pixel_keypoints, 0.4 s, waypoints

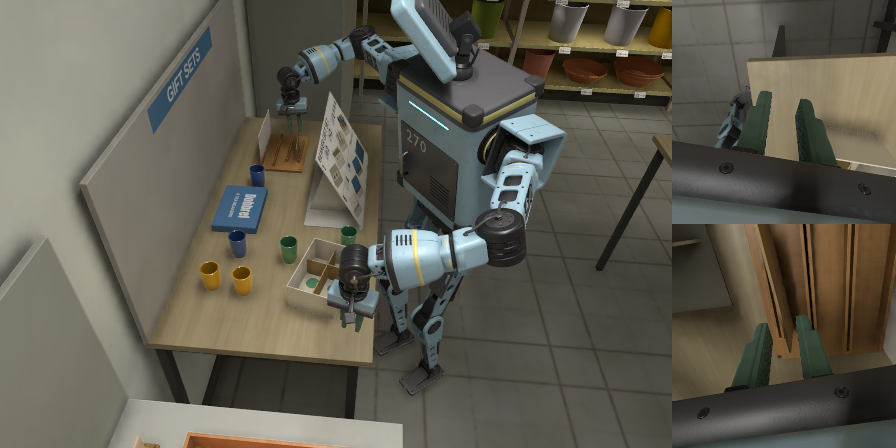R -158 -372 1968, 7 74 67, -100 4 6, 24. L 38 244 1229, -2 74 67, -94 -25 25, 24. Base. Camera 1162, 2 -74 -67

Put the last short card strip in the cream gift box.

R457331516466371515455372515 L516600500 B500500500
